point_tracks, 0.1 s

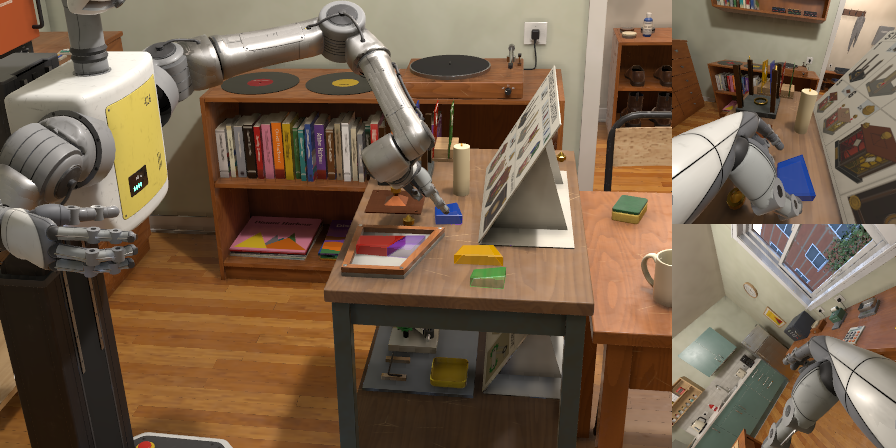R -291 1 1182, 93 -11 36, 37 40 -84, 104, tips 9 -10 133, 25 112 135, 7 113 135, -11 113 131. L 225 -54 1935, 67 62 40, 18 39 -90, 49, tips 11 -6 134, 16 -96 136, 7 -47 80, -11 -43 71. Base. Camera 827, -5 -91 -42
0: (20.6, 233.8, 1.139)
1: (108.3, 205.9, 1.234)
2: (123.9, 243.1, 1.130)
3: (0.009, -0.010, 0.133)
4: (0.025, 0.112, 0.135)
5: (0.007, 0.113, 0.135)
6: (-0.011, 0.113, 0.131)
10: (402.7, 162.2, 1.888)
11: (442.8, 203.8, 1.904)
12: (433.8, 192.3, 1.967)
13: (0.011, -0.006, 0.134)
14: (0.016, -0.096, 0.136)
15: (0.007, -0.047, 0.080)
16: (-0.011, -0.043, 0.071)
base: (0.000, 0.000, 0.000)

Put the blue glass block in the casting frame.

0: (20.6, 233.8, 1.139)
1: (108.3, 205.9, 1.234)
2: (123.9, 243.0, 1.131)
10: (405.1, 164.9, 1.891)
11: (445.2, 206.5, 1.907)
12: (436.0, 194.9, 1.970)
14: (0.016, -0.095, 0.135)
16: (-0.011, -0.043, 0.072)
